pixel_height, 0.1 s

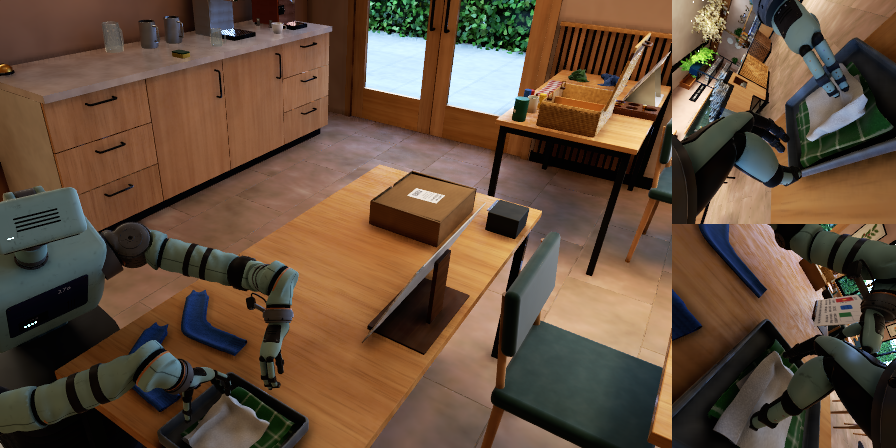R -248 895 787, 12 99 -8, 63 -1 78, 81, tips 13 -9 103, 18 86 105, 4 88 106. L -108 863 836, 17 98 -12, 19 9 98, 33, tips 9 -18 104, 18 -67 105, 3 -60 105. Base. Camera 968, 1 50 87, 100 -2 0

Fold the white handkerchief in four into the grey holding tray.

R205407065500499500500t500500500i500502500m500500500 L275375105500500500499t500500500i500499500m500500500 B500500500
